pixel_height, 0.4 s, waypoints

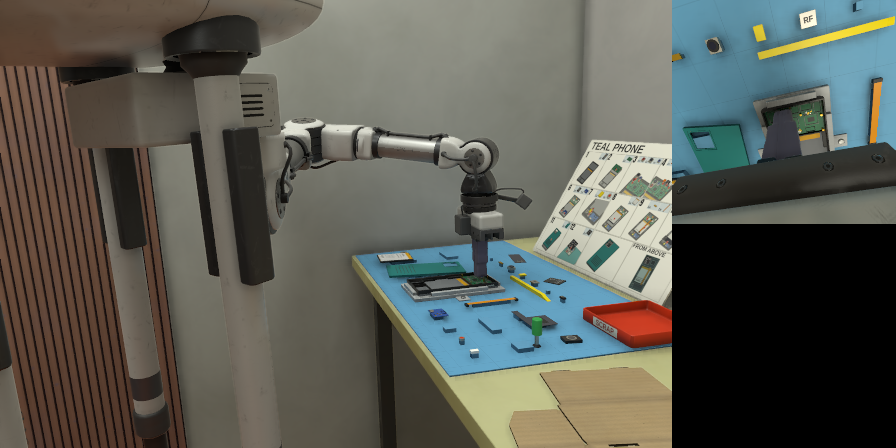R 265 316 1002, 1 100 1, 15 1 -99, 0. Base. Camera 346, -1 20 98, 100 6 0

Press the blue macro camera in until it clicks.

R479269029499500501501 B500500500
